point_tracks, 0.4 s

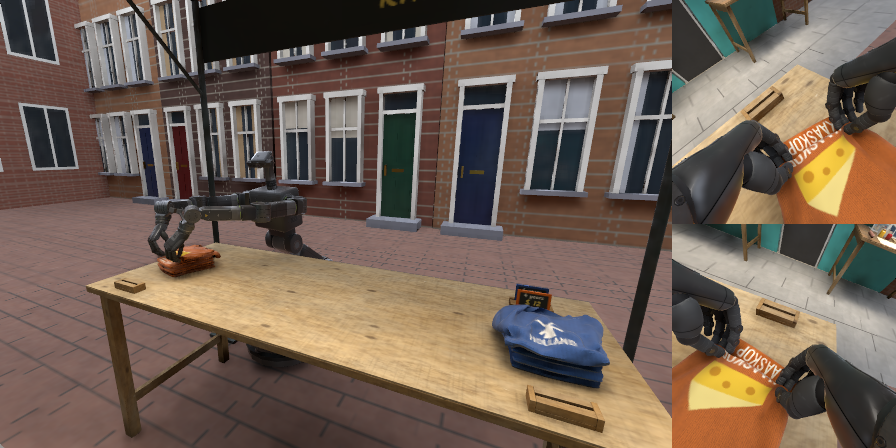R -815 135 1469, 37 90 24, -51 41 -76, 0, tips 16 43 122, 20 57 125, 4 58 124, -12 54 122, -28 56 109. L -723 150 1397, -5 82 57, 69 -38 61, 0, tips 16 -43 121, 21 -58 125, 4 -56 124, -12 -54 122, -28 -55 110. Base. Camera 545, 0 -98 -22
0: (152.4, 228.9, 1.441)
1: (167.2, 250.1, 1.477)
2: (163.3, 252.2, 1.462)
3: (0.016, 0.043, 0.122)
4: (0.020, 0.057, 0.125)
5: (0.004, 0.058, 0.124)
6: (-0.012, 0.054, 0.122)
7: (-0.028, 0.056, 0.109)
10: (169.9, 234.9, 1.329)
11: (178.8, 255.0, 1.403)
12: (174.4, 256.9, 1.391)
13: (0.016, -0.043, 0.121)
14: (0.021, -0.058, 0.125)
15: (0.004, -0.056, 0.124)
16: (-0.012, -0.054, 0.122)
17: (-0.028, -0.055, 0.110)
base: (0.000, 0.000, 0.000)

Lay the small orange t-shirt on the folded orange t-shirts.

0: (152.7, 227.9, 1.441)
1: (166.8, 249.6, 1.475)
2: (162.8, 251.5, 1.460)
3: (0.017, 0.051, 0.119)
4: (0.020, 0.049, 0.123)
5: (0.004, 0.055, 0.123)
6: (-0.012, 0.053, 0.122)
10: (170.1, 233.9, 1.330)
11: (178.3, 254.5, 1.402)
12: (173.8, 256.3, 1.389)
13: (0.017, -0.051, 0.118)
14: (0.021, -0.051, 0.122)
15: (0.004, -0.054, 0.123)
16: (-0.012, -0.053, 0.122)
